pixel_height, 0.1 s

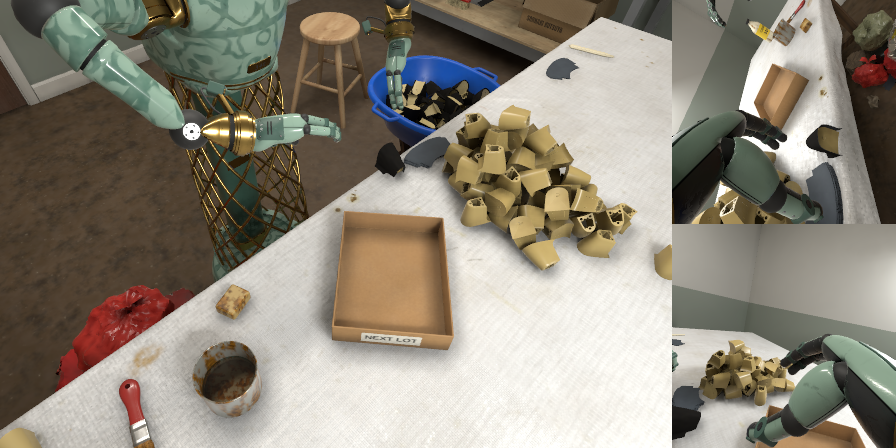R -36 465 586, 49 70 53, 87 -42 -25, 68, tips 13 -1 104, 18 80 105, 3 80 105. L 142 573 871, 22 97 -11, 18 7 98, 72, tips 13 3 104, 18 -81 106, 4 -82 105. Camera 716, 0 76 65, 100 0 0

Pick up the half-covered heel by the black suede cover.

R322133251507488486501t500500500i500500500m500500500 L393100136499517495501t500500500i500500500m500500500
